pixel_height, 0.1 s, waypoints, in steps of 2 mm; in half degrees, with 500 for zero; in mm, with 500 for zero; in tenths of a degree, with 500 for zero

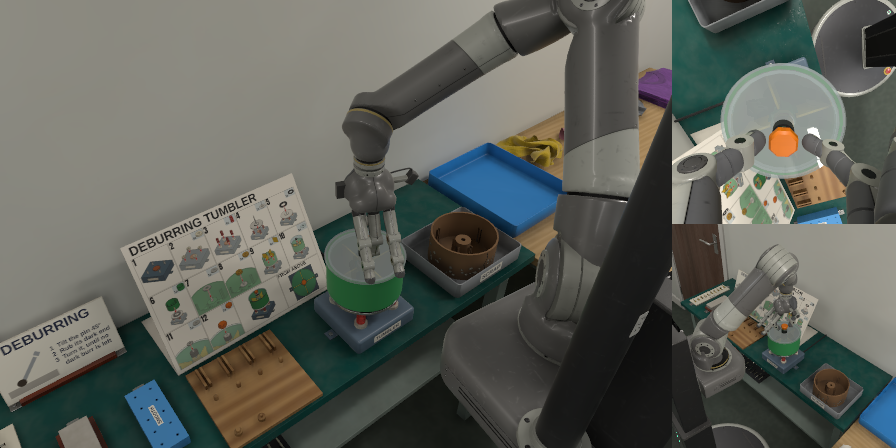R 59 768 879, 0 100 0, 25 0 -97, 41, tips 0 -33 176, 30 122 160, 0 31 178, -30 124 157. Base. Camera 1812, 0 64 77, 100 1 0

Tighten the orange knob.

R365237522500501500490t500505500i500504496m500495500r500500500 B501500500
